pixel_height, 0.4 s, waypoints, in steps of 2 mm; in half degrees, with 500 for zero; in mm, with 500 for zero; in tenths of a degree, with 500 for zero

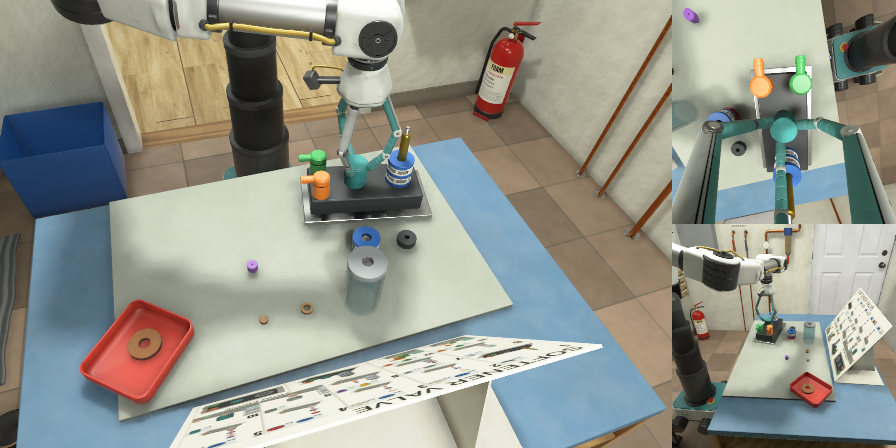R 63 580 641, 0 100 0, 45 0 89, 35, tips 0 -24 198, 17 17 198, -23 7 198. Base. Camera 1484, 3 76 65, 100 -5 0

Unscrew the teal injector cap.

R356162452500464500485t500514496i487480494m522501495 B500500500
